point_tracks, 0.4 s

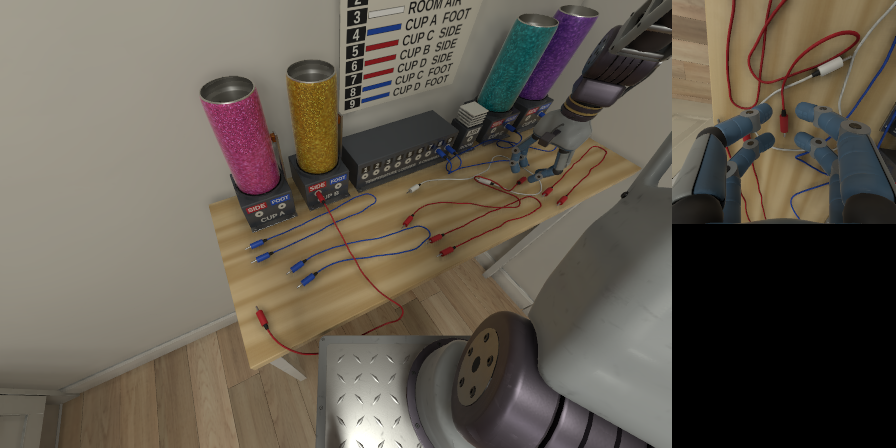R 479 -135 626, 0 57 82, -61 -65 46, 23, tips 18 -19 146, 18 20 147, -18 19 147, -18 -19 147. Base. Head 0 55. Camera 493, 0 -58 -82
0: (564.1, 125.5, 0.527)
1: (536.7, 173.4, 0.616)
2: (520.0, 163.9, 0.635)
3: (0.018, -0.019, 0.146)
4: (0.018, 0.020, 0.147)
5: (-0.018, 0.019, 0.147)
6: (-0.018, -0.019, 0.147)
base: (0.000, 0.000, 0.000)
head: (0.000, 0.957)

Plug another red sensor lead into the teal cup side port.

0: (552.4, 139.1, 0.554)
1: (524.5, 181.2, 0.647)
2: (515.1, 175.6, 0.659)
3: (0.018, -0.014, 0.145)
4: (0.018, 0.011, 0.144)
5: (-0.018, 0.010, 0.144)
6: (-0.018, -0.010, 0.144)
